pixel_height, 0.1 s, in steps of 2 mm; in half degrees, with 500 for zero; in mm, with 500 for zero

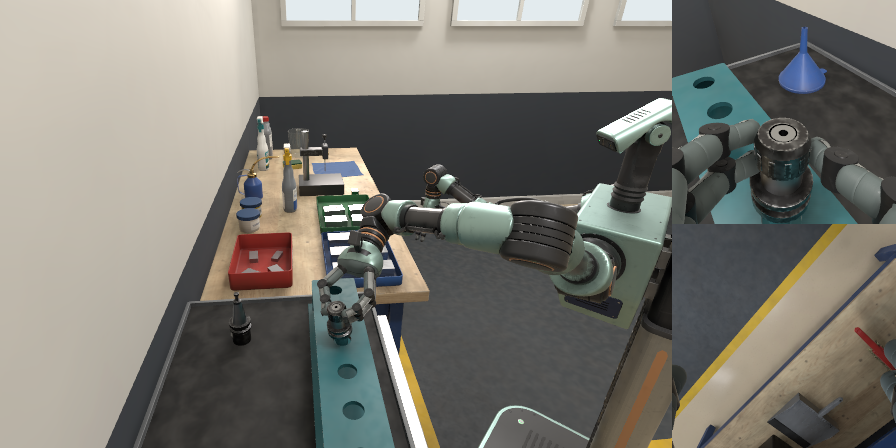R 374 753 1465, 0 100 0, -64 0 -77, 126, tips 0 -75 146, 12 74 147, -12 74 147. L 3 469 595, -40 43 -81, -88 7 48, 26, tips 0 22 145, 12 -23 146, -12 -20 146. Camera 1594, 0 44 90, 100 0 0

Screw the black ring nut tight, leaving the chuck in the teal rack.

R428230420500500500500 L340309561489500509485t500470485i500523491m500523490
